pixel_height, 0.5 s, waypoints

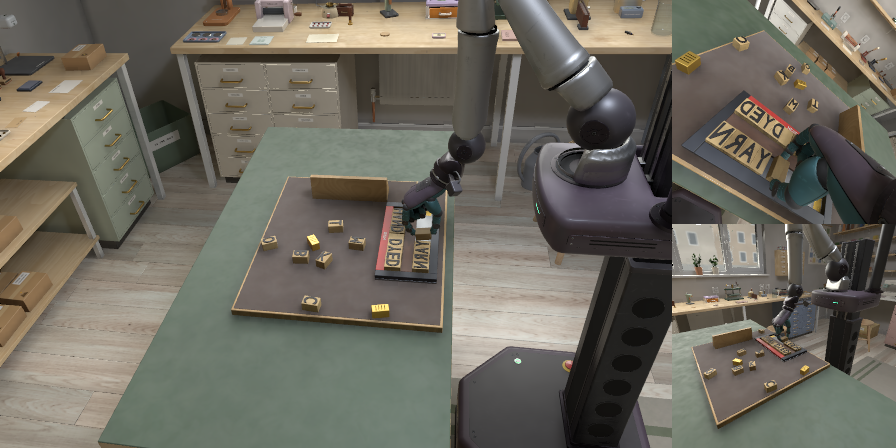R 146 838 1028, 14 99 -2, -98 14 17, 18, tips 15 25 124, 15 70 125, 7 45 63, -10 42 56, -22 42 51. Base. Camera 901, -4 62 79, 100 7 0

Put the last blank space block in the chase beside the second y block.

R421233052502499506485t501514497i502486497m500500500r500499501l500500500 B500500500
